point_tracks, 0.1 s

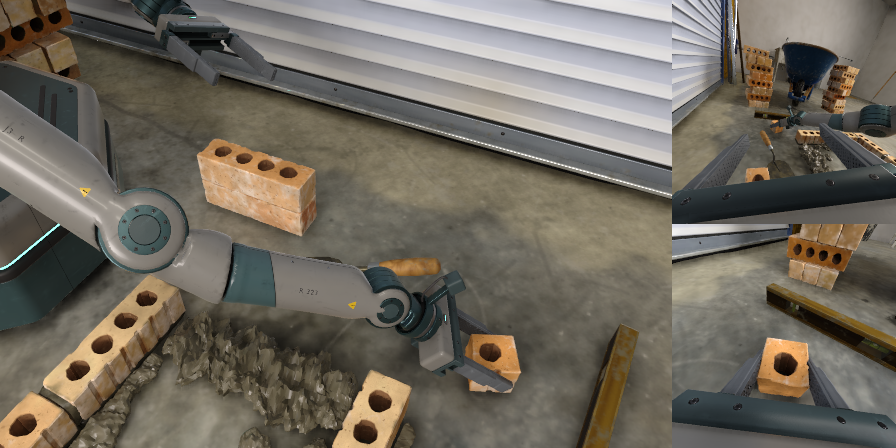R 266 227 896, 77 47 42, -4 70 -71, 69. L -165 -264 957, 70 63 -34, -59 26 -76, 128. Camera 830, 0 -71 -71
0: (446.7, 333.0, 0.845)
1: (492.5, 338.1, 0.928)
2: (501.7, 386.2, 0.864)
10: (199.0, 37.8, 0.998)
11: (208.8, 74.9, 0.901)
12: (270.1, 71.0, 1.014)

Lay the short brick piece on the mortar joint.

0: (444.5, 319.5, 0.822)
1: (492.9, 329.8, 0.899)
2: (499.9, 372.9, 0.843)
10: (198.9, 37.8, 0.997)
11: (208.6, 74.8, 0.900)
12: (270.1, 70.9, 1.013)
